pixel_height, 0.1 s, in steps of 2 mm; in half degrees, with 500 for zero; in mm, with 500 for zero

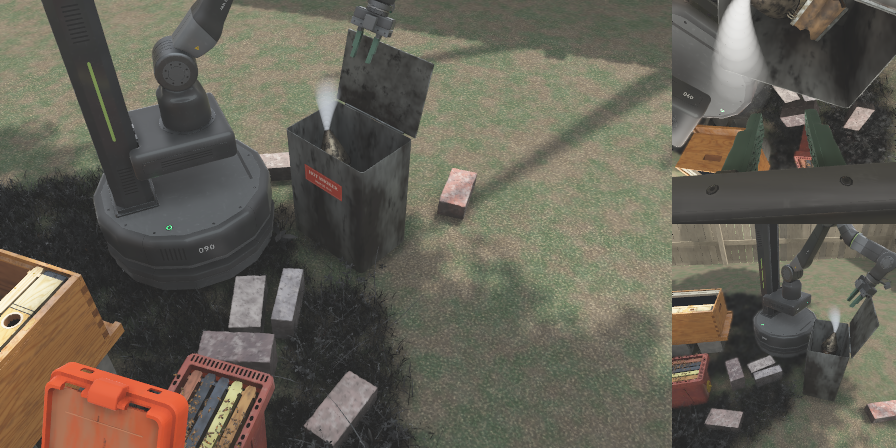R 51 826 1557, -35 89 -30, 88 21 -42, 36. Camera 1471, -2 69 73, 100 2 0

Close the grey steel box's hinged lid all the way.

R367041332498475505500
